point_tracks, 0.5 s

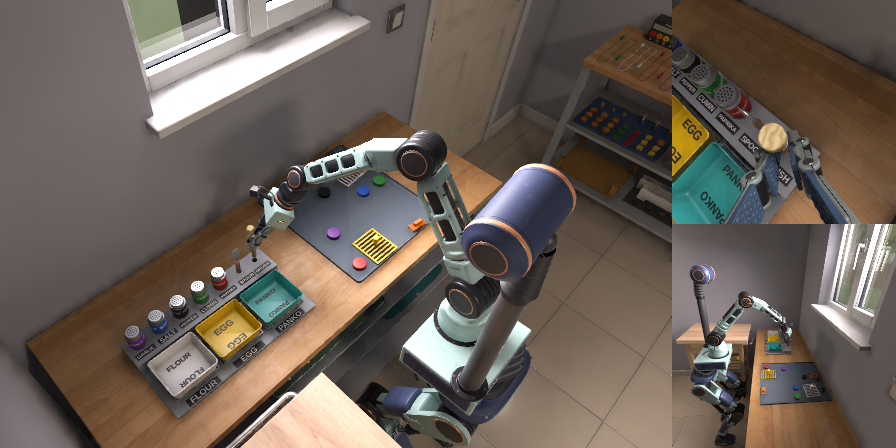R -240 50 1568, -55 61 57, -16 -75 65, 12. Base. Camera 1364, 4 -65 -76
0: (272.2, 214.7, 1.499)
1: (252.6, 244.6, 1.557)
2: (251.9, 236.1, 1.578)
base: (0.000, 0.000, 0.000)

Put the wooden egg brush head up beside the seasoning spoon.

0: (272.1, 217.6, 1.508)
1: (252.4, 245.5, 1.570)
2: (252.1, 240.2, 1.583)
